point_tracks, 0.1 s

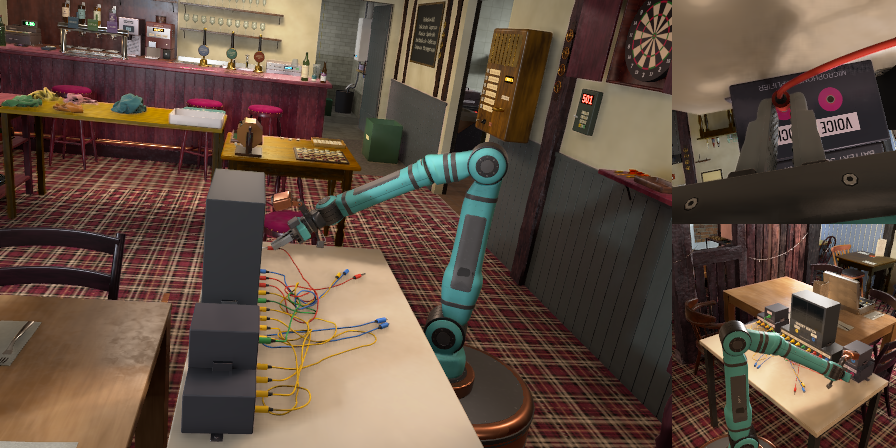R -208 74 1964, -84 53 -4, 26 34 -91, 12. Camera 767, 12 -94 -32
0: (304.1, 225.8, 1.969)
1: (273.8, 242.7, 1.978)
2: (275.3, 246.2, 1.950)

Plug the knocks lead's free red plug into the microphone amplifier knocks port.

0: (303.8, 226.1, 1.968)
1: (273.7, 243.4, 1.972)
2: (274.6, 245.6, 1.954)
